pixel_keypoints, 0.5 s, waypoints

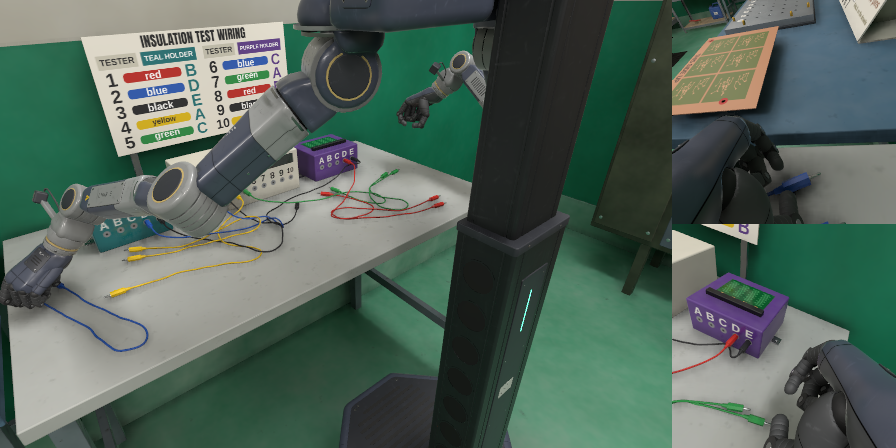R 230 -302 1270, -27 94 22, -67 -35 65, 12, tips 18 28 106, 17 66 108, 6 43 74, -10 40 66, -21 39 59. L -617 150 825, -32 70 63, 50 -44 75, 12, tips 17 -28 106, 17 -66 108, 6 -43 74, -10 -40 66, -21 -39 60. Base. Camera 532, -3 -87 -50

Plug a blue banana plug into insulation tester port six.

R583299500574358502568355498t500500500i500500500r500500500l500500500 L193560514209610510195620516t500501500i500500500m500500500l500500500 B500500500
